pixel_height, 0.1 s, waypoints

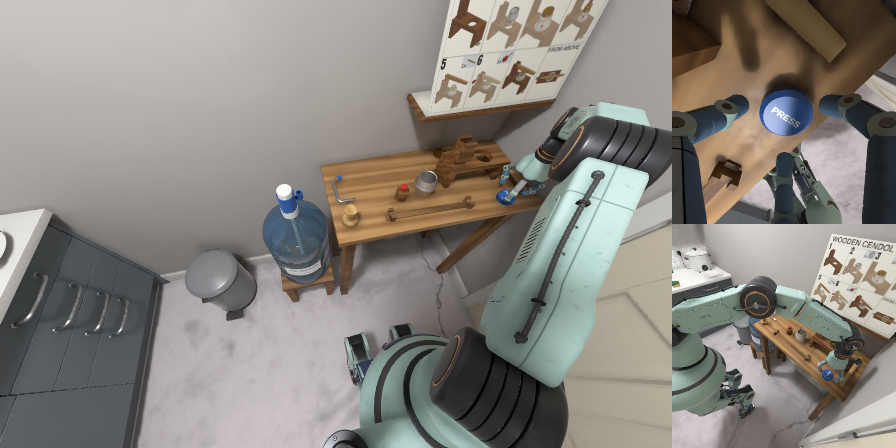R 602 639 511, 0 100 -1, 32 -1 -95, 71, tips 0 -44 146, 38 22 146, -37 22 146. Base. Camera 685, 0 86 51, 100 0 0

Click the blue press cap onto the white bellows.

R510190040500500500501t500499501i500500500m500500500 B500500500
